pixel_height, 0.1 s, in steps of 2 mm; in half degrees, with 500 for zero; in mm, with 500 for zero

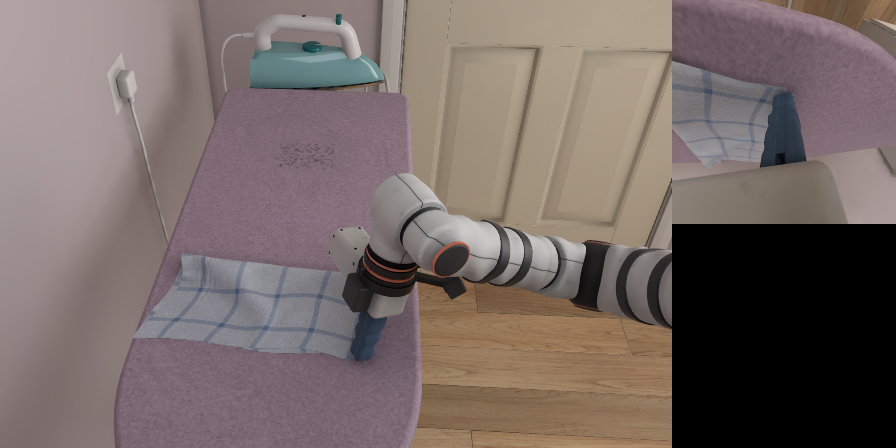R 35 664 548, -21 97 -11, 43 -1 -90, 0. Camera 1562, 0 64 76, 100 0 0

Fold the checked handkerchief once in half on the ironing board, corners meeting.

R366334458500499497535
